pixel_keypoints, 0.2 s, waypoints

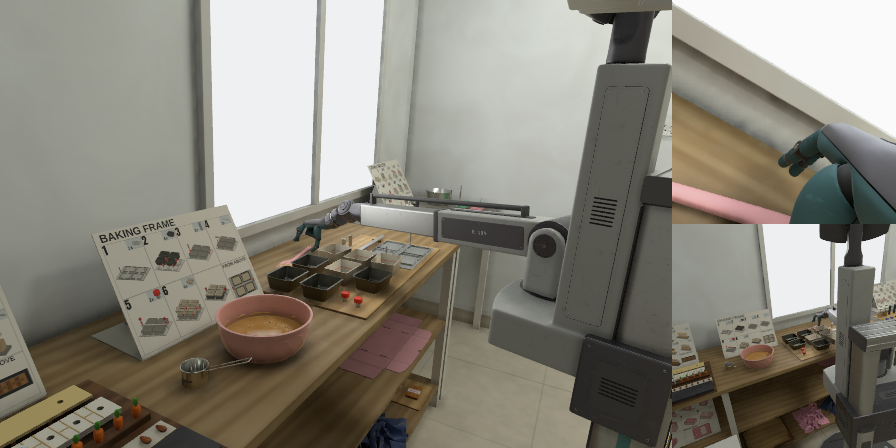R -122 77 1814, -40 88 25, -77 -47 43, 70, tips 15 5 122, 24 90 123, 6 90 123, -9 31 78, -18 33 70. Base. Camera 570, 4 -97 -25

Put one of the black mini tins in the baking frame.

R480488500478537499459519501t500499500i500500500m500500500r500500500l500500500 B500500500
